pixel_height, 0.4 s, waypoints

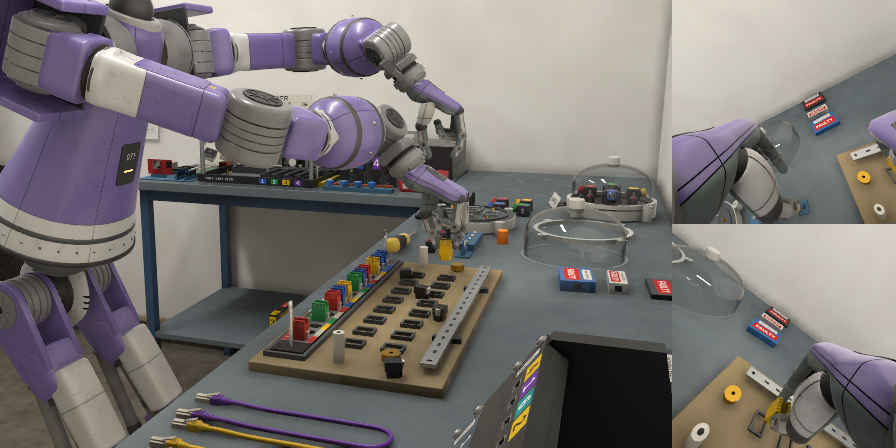R 191 301 1255, 6 100 -2, 95 -6 -30, 6, tips 15 31 124, 16 60 125, 6 44 69, -10 40 61. L 198 164 1409, 0 100 0, -100 0 8, 19, tips 15 -23 125, 15 -70 125, 6 -43 74, -10 -40 66. Base. Camera 384, 0 21 98, 100 0 0

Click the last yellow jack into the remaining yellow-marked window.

R427241093501439501494t504533486i505469484m500500497r500501496 L440151219500500500499t500500500i500500500m500499499r500499499 B500500500
